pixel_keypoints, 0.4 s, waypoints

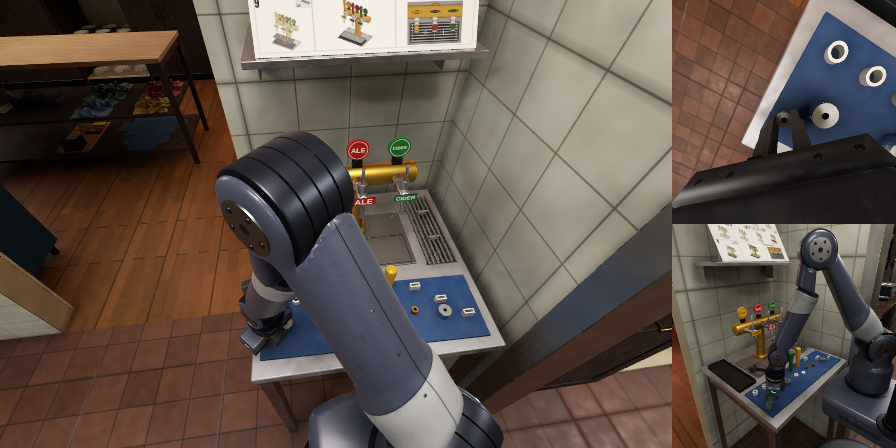R -161 274 732, -14 59 80, 61 -58 53, 20. Base. Head -8 47. Camera 756, 0 -68 -74

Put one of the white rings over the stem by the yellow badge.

R436583390432625411444611405 B500500500
